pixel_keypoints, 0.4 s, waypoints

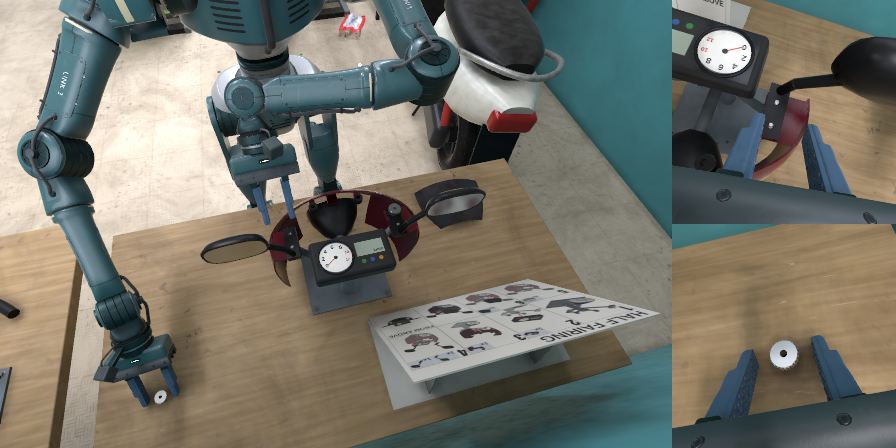R -369 357 679, 22 93 30, -95 27 -15, 50. L -108 -18 610, 18 90 39, -96 25 -15, 36. Base. Camera 786, 1 -48 -88

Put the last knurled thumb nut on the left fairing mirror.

R302685500341746501307763501 L425390500428490500457480500 B500500500
